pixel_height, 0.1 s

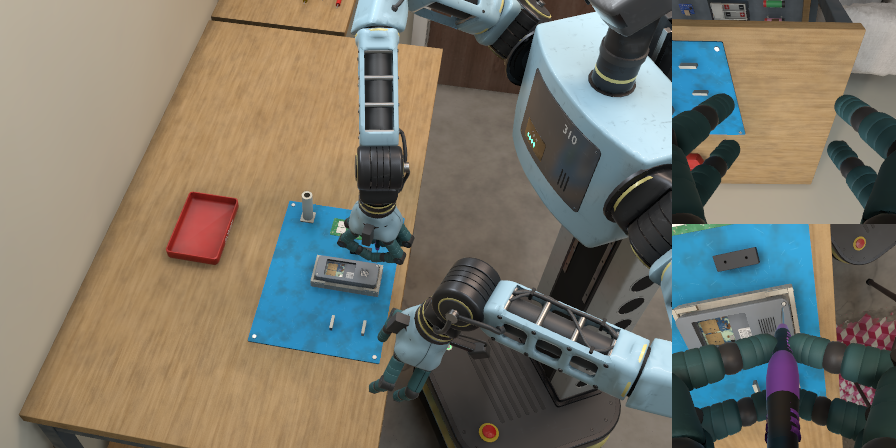R 68 1048 755, 1 100 -1, 93 -1 -36, 3, tips 19 -10 108, 19 9 108, -19 5 106, -19 -5 106. L 81 961 500, -35 94 6, -18 0 -98, 65, tips 19 41 131, 19 -41 131, -19 -41 131, -19 41 131. Base. Camera 1135, 0 79 62, 100 0 0

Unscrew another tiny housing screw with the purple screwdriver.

R368250087500577501497t500511491i503483484m500487488r500514488 L391363173500500500501t500500500i500500500m500500500r500500500
